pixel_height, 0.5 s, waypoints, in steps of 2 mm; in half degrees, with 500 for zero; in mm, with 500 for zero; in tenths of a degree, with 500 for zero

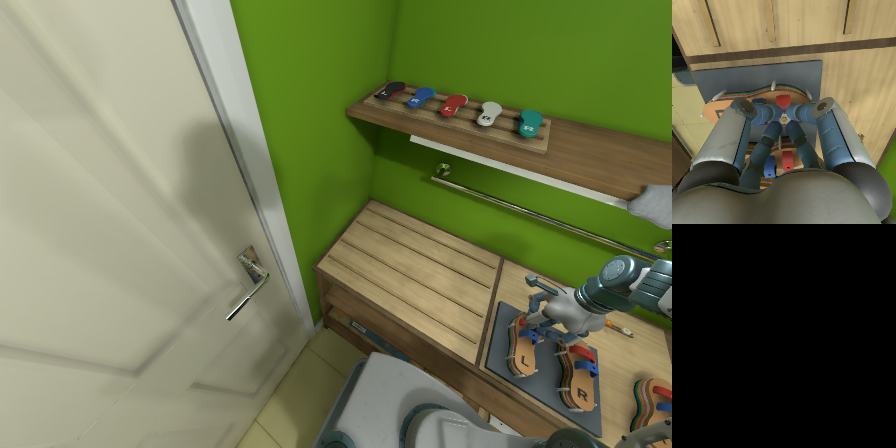R 546 636 180, 0 100 0, 99 0 11, 14, tips 0 -17 157, 17 0 157, 0 17 157, -17 0 156. Base. Camera 1496, 0 77 64, 100 0 0

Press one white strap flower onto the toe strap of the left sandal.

R537323430500491500486t500505499i494500497m500493497r504500498 B500500500
